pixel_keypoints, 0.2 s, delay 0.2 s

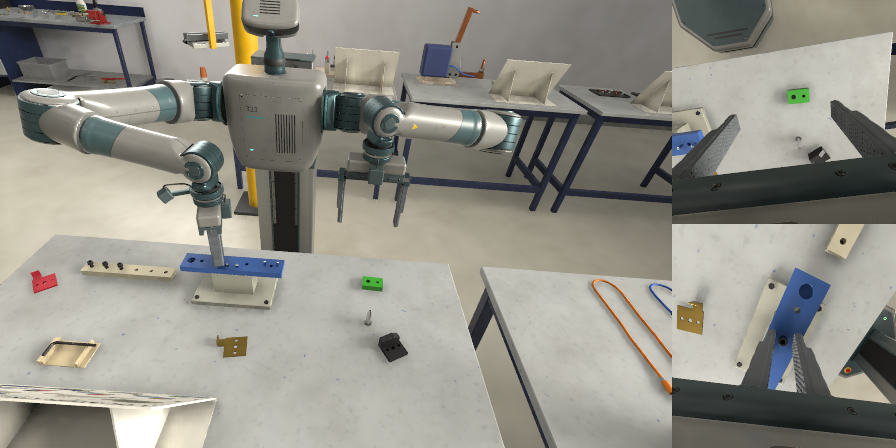R -291 81 892, -6 81 59, -24 -59 77, 25. L 80 -14 897, -6 80 59, 100 8 0, 128. Base. Camera 724, 6 -80 -59

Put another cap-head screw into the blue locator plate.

R351465481362534486356519479 L537427500 B500500500
